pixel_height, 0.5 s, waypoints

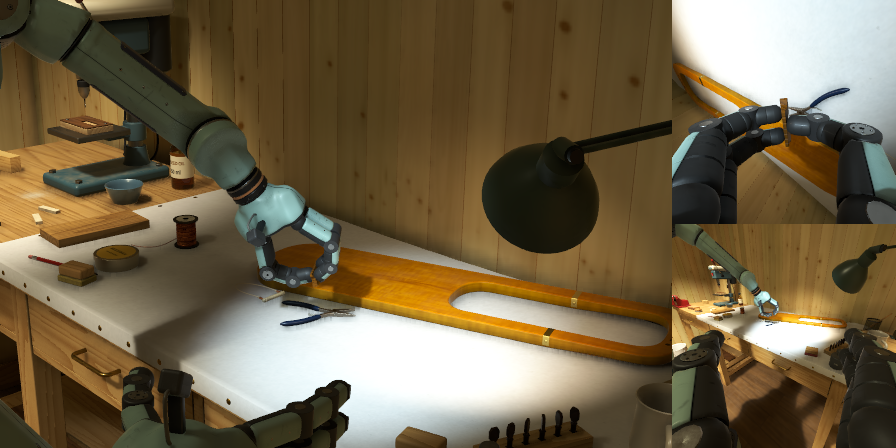R -86 426 775, 20 8 98, 98 4 -20, 152, tips 0 -92 177, 15 90 178, -15 90 178. L -22 575 1447, 57 81 14, -82 53 23, 2, tips 0 14 158, 15 -11 159, -15 -9 160. Camera 664, 0 32 95, 100 -1 0

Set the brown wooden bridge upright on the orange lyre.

R234397238 L366262068512521542498t500496498i500503499m500504498
